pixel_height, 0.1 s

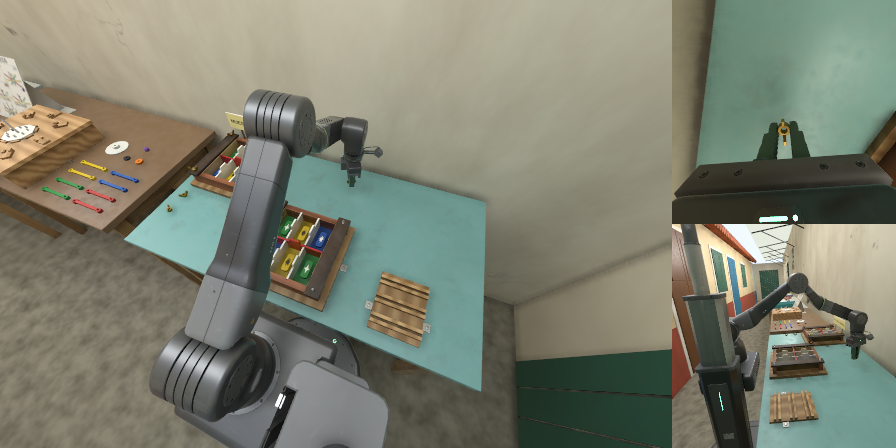R 60 656 642, 0 100 0, 7 0 -100, 16. Base. Head -68 56. Camera 710, 0 83 56, 100 0 0

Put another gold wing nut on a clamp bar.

R349187077500496500485 B500500500 E500500
